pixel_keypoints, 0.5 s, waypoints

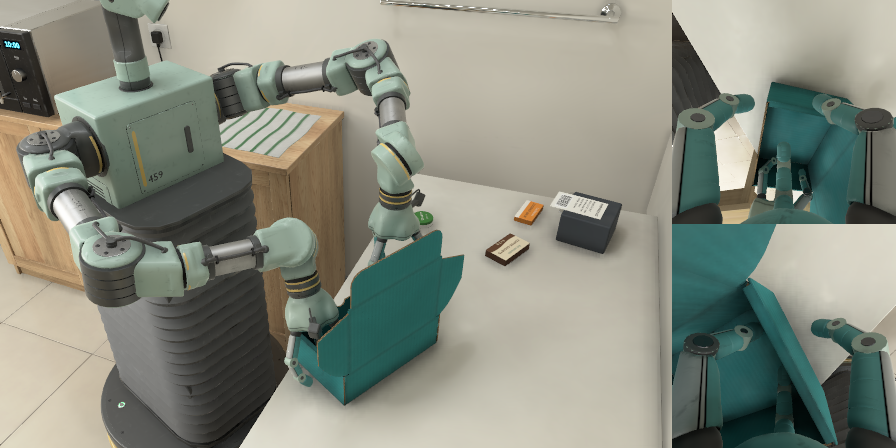R -17 254 1070, 24 93 27, -90 10 43, 63, tips 0 -35 146, 36 21 146, -36 22 146. L 109 86 1182, 1 84 54, 99 6 -11, 71, tips 0 43 147, 38 -22 146, -38 -22 147. Base. Camera 848, -3 -83 -56

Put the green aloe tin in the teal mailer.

R444560441475659452440648459t500499500i495497500m505497501 L573434598588501606552512581t500500500i499501501m500500500
